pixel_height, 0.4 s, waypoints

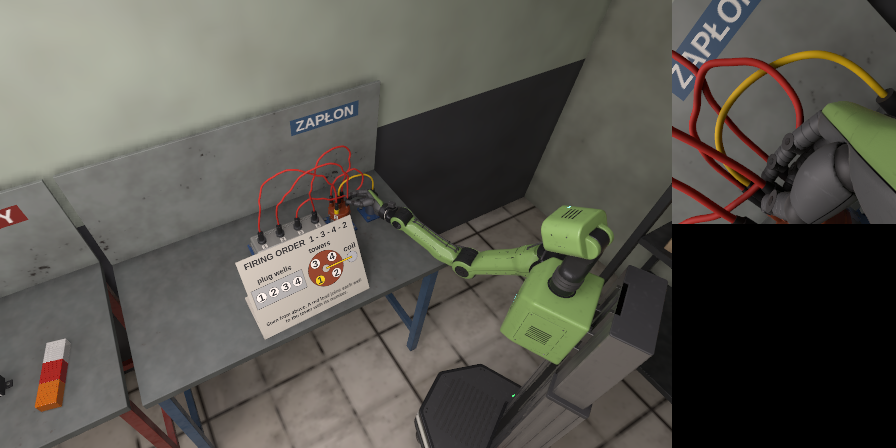R 40 1189 1188, -100 10 0, 0 -2 100, 7, tips 20 34 124, 30 54 125, 6 57 125, -10 43 56. Base. Camera 1348, -1 75 67, 100 1 0

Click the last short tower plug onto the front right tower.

R348202140498500497493t501538480i490482492m499482490r500499500 B500500500
